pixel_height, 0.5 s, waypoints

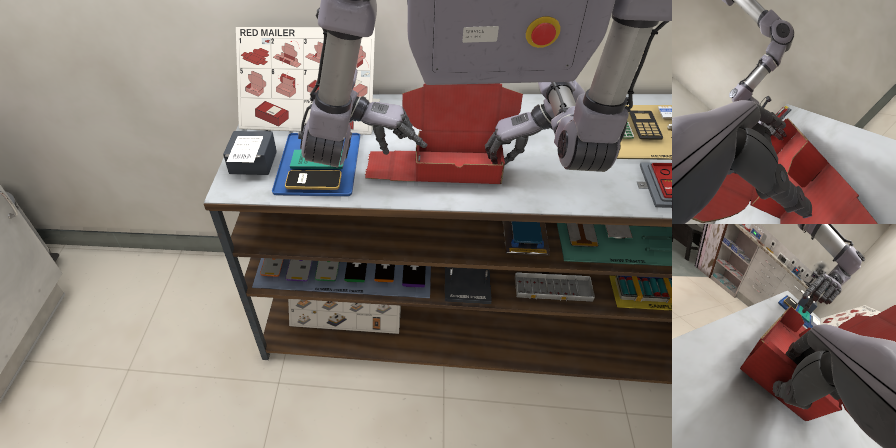R 351 943 1128, -20 98 2, -98 -20 8, 9, tips 15 37 123, 22 61 125, 5 60 125, -12 43 56, -28 40 51. L 99 885 1143, 47 88 -7, -82 47 34, 72, tips 15 12 123, 26 -105 125, 5 -44 74, -11 -40 66, -27 -38 60. Base. Camera 987, -6 71 70, 100 9 0

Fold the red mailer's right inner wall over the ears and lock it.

R500159045500500500503t500499500i500502499m500501499r500500501l500499501 L404145103500500500501t500500500i500499500m500500500r500500500l500501500 B500500500
